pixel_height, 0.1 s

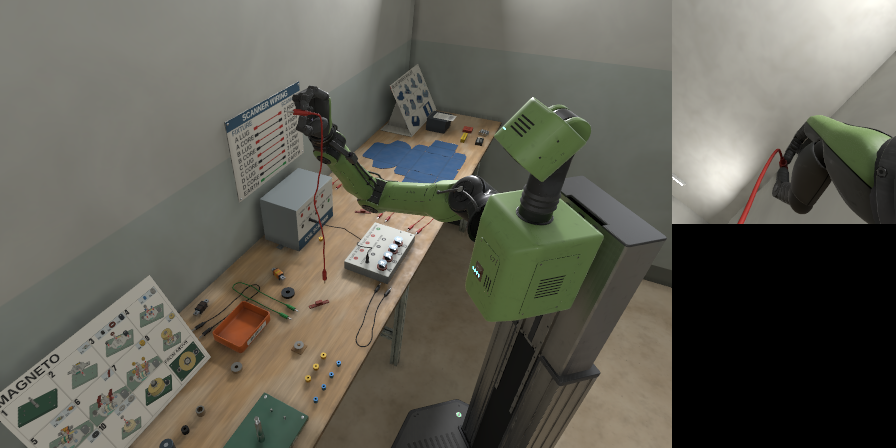R -77 331 798, -46 -28 -84, 21 -96 21, 2, tips 18 34 107, 18 56 108, 7 46 63, -10 44 55. Base. Camera 1059, -1 61 79, 100 1 0

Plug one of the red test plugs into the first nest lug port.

R298111728500500500498t501509495i502492495m500500500r500500500 B500500444
